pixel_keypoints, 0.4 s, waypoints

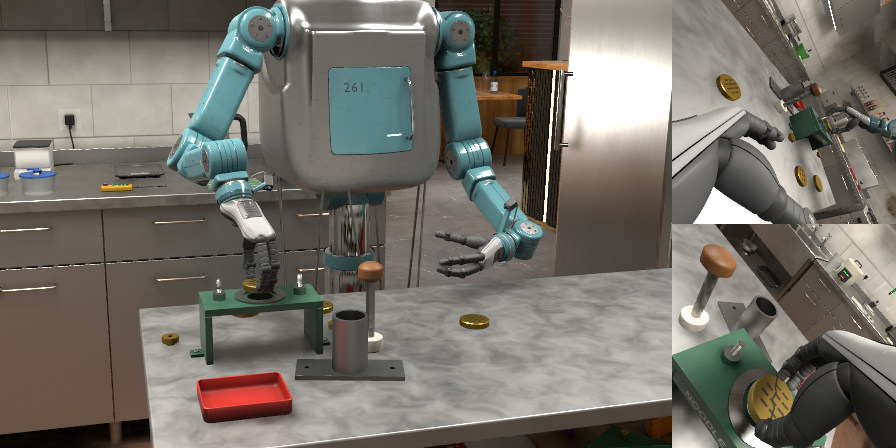R -132 94 1438, 0 97 23, 49 20 -85, 47, tips 15 14 124, 21 77 125, 4 75 125. L 222 53 1753, -99 -13 -4, 3 -52 85, 96, tips 15 12 123, 21 -106 124, 4 -106 125. Base. Camera 556, 1 -97 -23

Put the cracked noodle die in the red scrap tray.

R421420489416520484429530493t501519497i499488498m500493498 L661547500 B500500500
